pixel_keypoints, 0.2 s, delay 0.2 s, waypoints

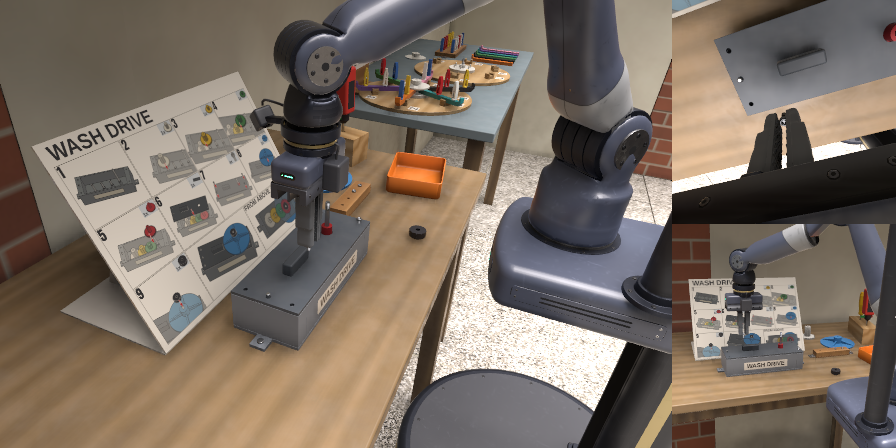R -36 13 644, -4 86 51, 40 -45 79, 8. Base. Camera 493, 4 -86 -51

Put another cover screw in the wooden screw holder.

R506361655499477648505469635 B500499500
